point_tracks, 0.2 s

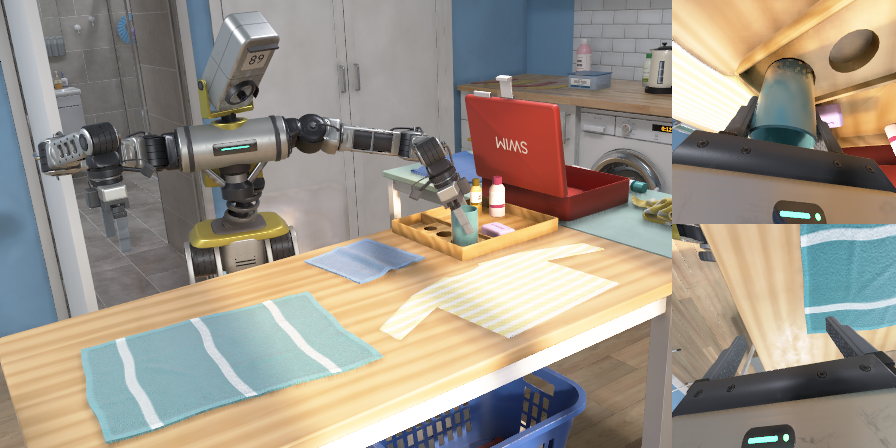R -452 30 1442, 8 95 31, 52 23 -82, 110. L 335 1 1750, 49 85 17, 24 -32 92, 66. Base. Camera 650, -7 -95 -32
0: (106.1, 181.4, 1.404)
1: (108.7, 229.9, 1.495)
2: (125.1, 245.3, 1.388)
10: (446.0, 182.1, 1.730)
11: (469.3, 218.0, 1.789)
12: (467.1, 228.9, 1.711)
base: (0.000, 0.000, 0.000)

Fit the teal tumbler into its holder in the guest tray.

0: (106.0, 181.5, 1.404)
1: (108.6, 230.0, 1.495)
2: (125.1, 245.5, 1.388)
10: (446.1, 183.5, 1.731)
11: (469.0, 219.8, 1.788)
12: (467.0, 229.9, 1.716)
